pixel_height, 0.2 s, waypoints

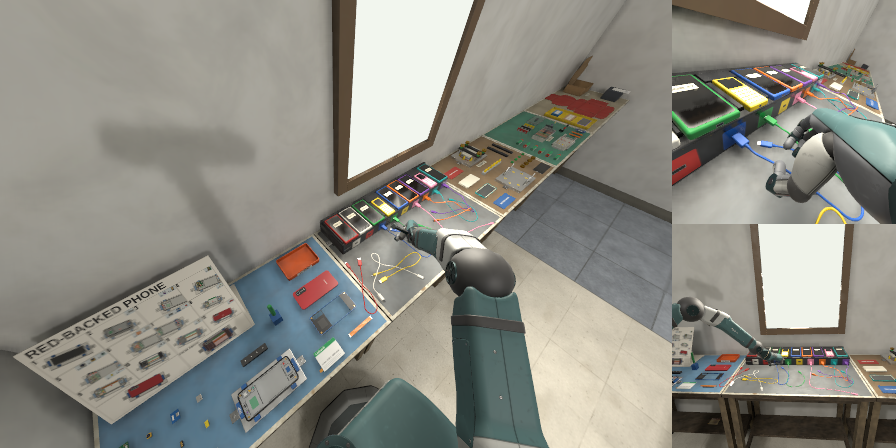R 274 777 594, -33 91 27, 60 -2 80, 12, tips 18 28 106, 17 66 107, 6 44 74. Base. Head 52 50. Camera 825, 0 77 64, 100 0 0

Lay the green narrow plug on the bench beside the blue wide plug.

R398233049501500501499t500500500i500501500m500500501 B540500500 E499500
